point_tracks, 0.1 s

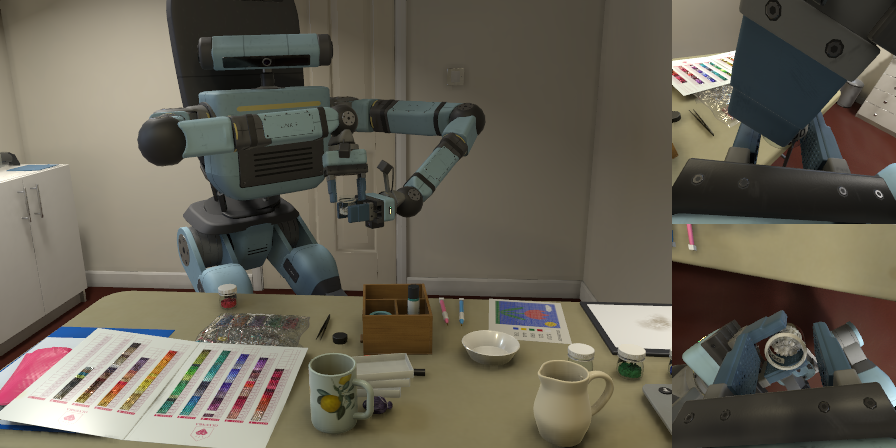R 27 -63 1344, 8 100 0, -98 8 -18, 55. L 27 -28 1360, -86 15 -48, -51 -20 84, 38. Camera 505, -3 -97 -25
0: (342.3, 143.3, 1.344)
1: (362.5, 194.2, 1.351)
2: (330.6, 196.6, 1.337)
10: (388.9, 203.8, 1.418)
11: (340.3, 208.7, 1.385)
12: (353.3, 213.4, 1.336)

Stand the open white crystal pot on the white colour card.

0: (342.1, 143.2, 1.344)
1: (361.4, 194.1, 1.351)
2: (331.6, 196.4, 1.338)
10: (388.9, 203.8, 1.418)
11: (344.4, 210.1, 1.369)
12: (349.0, 211.8, 1.352)
